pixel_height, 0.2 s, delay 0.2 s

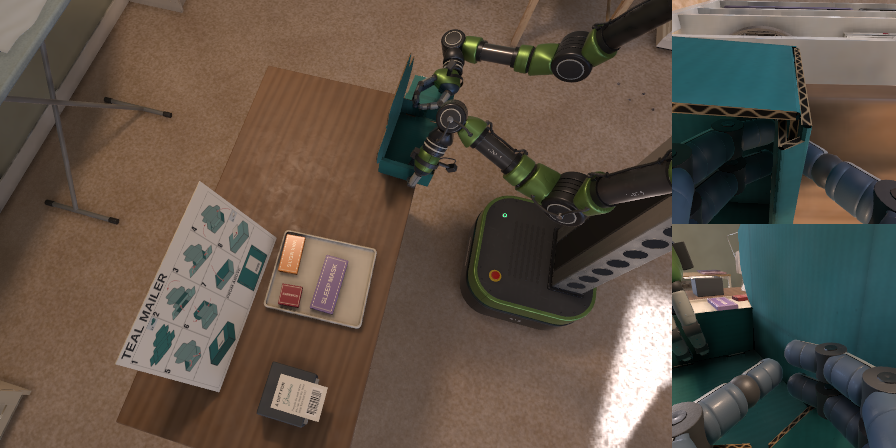R 233 1115 828, -73 1 -68, -68 -9 73, 2, tips 0 -10 145, 12 9 147, -12 9 147. L 201 1168 618, -22 97 7, -35 -1 -94, 5, tips 0 10 142, 12 -12 144, -12 -11 146. Base. Camera 1197, -1 93 37, 100 1 0

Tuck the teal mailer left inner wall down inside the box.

R419104077500500500501t500500500i500500500m500499499 L410177023503500498496t500500501i500499501m500508497 B500500500
